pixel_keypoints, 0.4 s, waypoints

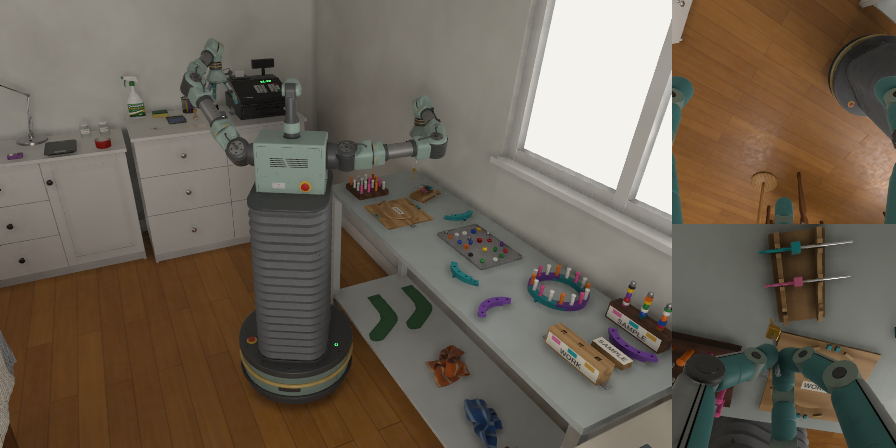R 386 -319 2305, 1 89 46, 18 46 -87, 0, tips 0 -13 146, 4 0 146, -4 2 146. L -560 -589 2356, -2 87 49, 100 4 -4, 142, tips 0 82 147, 71 -41 147, -71 -41 147. Base. Camera 1044, 2 -87 -49

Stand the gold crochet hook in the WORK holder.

R592348510591386504590387503t500506497i492497495m508496495 L380277500399316500366314500 B500500500
